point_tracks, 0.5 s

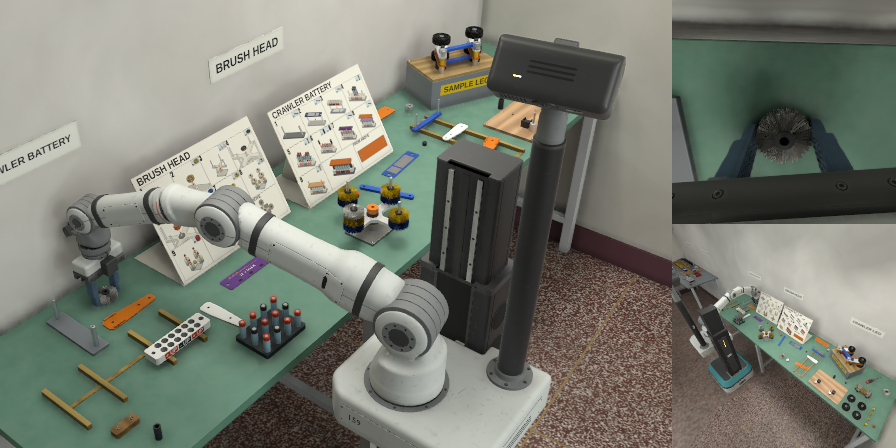R -532 160 1893, 0 81 58, 53 -50 69, 51. Base. Camera 1239, 0 -82 -58
0: (95.4, 250.9, 1.823)
1: (93.1, 300.9, 1.869)
2: (115.2, 283.9, 1.917)
base: (0.000, 0.000, 0.000)

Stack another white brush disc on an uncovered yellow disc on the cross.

0: (91.9, 234.7, 1.797)
1: (90.3, 285.3, 1.844)
2: (111.7, 269.3, 1.890)
